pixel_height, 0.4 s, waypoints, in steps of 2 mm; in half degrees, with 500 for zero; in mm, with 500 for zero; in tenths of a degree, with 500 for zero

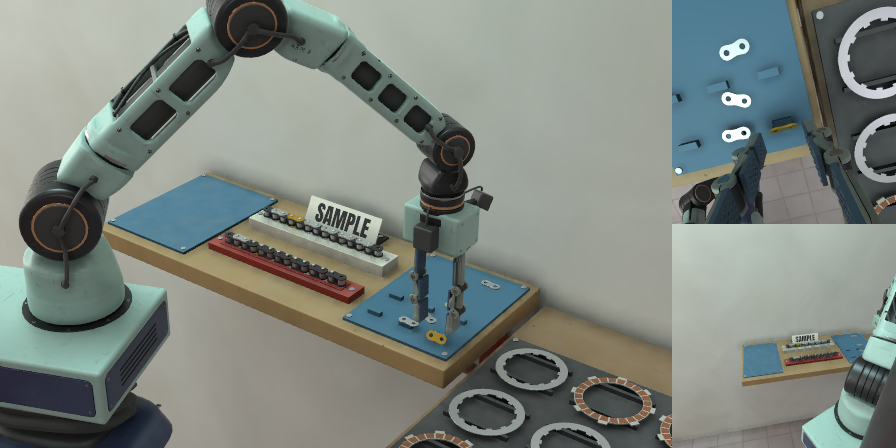R 150 907 1437, 0 100 -1, 80 0 -60, 44. Base. Camera 1846, 0 47 89, 100 0 0

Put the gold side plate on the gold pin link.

R436327455500500500500 B500500500
